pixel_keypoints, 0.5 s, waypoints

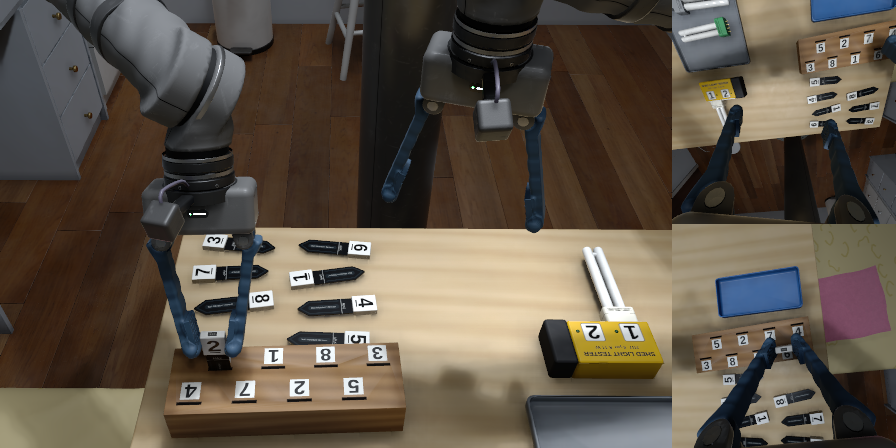R -123 115 647, 1 94 33, -100 2 -2, 23. L 123 -24 630, 0 72 69, -95 -21 21, 124. Camera 636, 0 -72 -69

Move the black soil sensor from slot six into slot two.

R366445437387626442366627442
